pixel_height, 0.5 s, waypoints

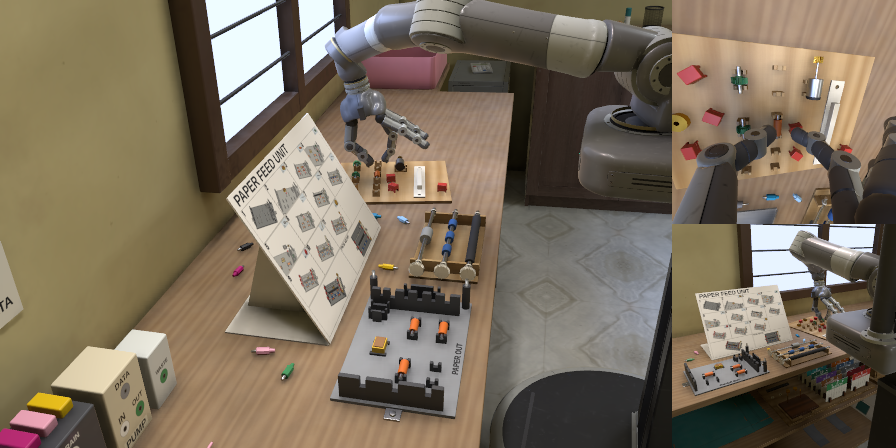R 69 614 1536, 22 97 -2, 97 -23 -7, 19, tips 0 -22 176, 30 125 157, 0 20 178, -30 124 157. Base. Camera 686, -3 46 89, 100 6 0

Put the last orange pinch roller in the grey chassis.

R376168037500496501501t500500500m500500500r500500500 B500500500
